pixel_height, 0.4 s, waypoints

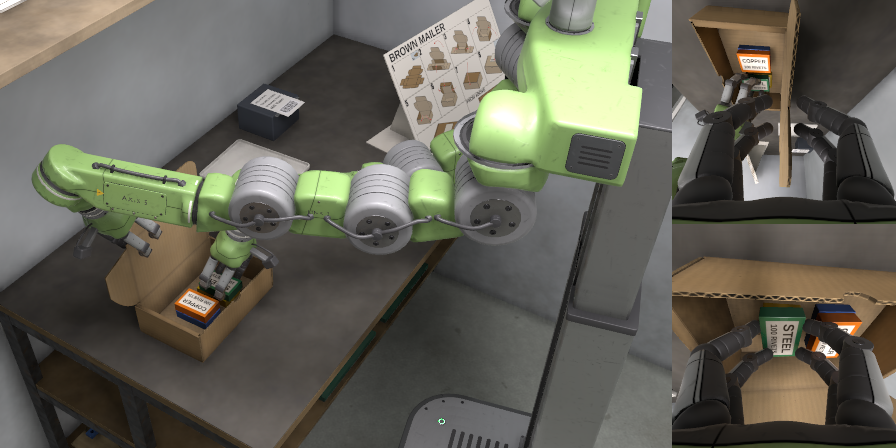R -222 1154 1141, -31 95 7, -41 -7 -91, 44, tips 18 -32 146, 18 28 146, -18 21 145, -18 -22 144. L -351 985 1081, 22 88 41, -88 0 47, 26, tips 19 21 146, 18 -21 147, -18 -21 147, -18 21 147. Base. Camera 1202, 0 66 75, 100 0 0

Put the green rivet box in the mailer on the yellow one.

R221280049498501500501t500499500i500501500m500501500r500500500 L136237217500500500501t500501500i500500500m500500500r500500500 B500500500
